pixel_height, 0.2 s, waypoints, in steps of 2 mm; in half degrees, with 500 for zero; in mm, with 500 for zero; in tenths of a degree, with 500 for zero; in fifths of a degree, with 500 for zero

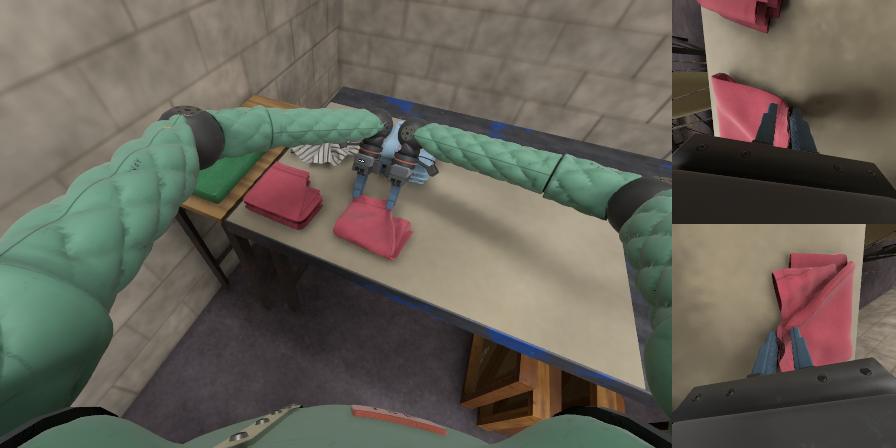R 162 662 589, -24 84 -49, -37 -55 -75, 20. L 65 663 636, -24 84 -49, 37 55 75, 20. Base. Head 0 52. Camera 1521, 0 79 61, 100 0 0

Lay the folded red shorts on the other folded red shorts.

R391200433 L357189432 B500500500
